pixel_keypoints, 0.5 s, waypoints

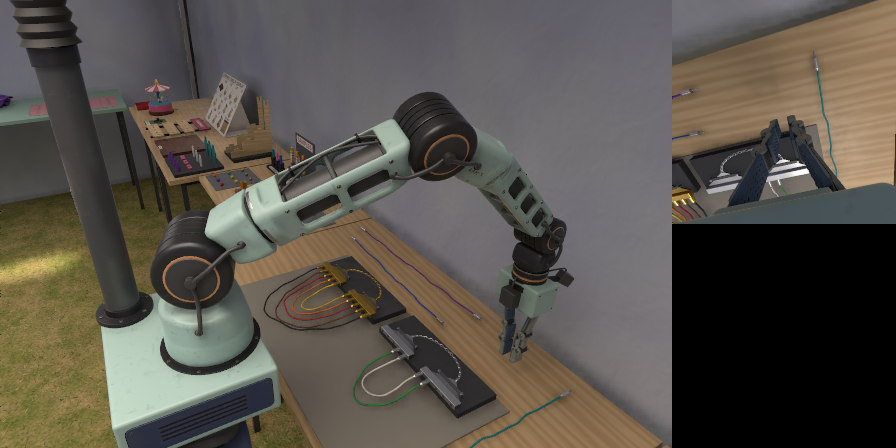R 365 259 983, -1 88 47, 46 42 -78, 16. Base. Camera 791, -1 -88 -47

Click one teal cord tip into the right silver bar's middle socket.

R750645478728705480743722479 B500500500
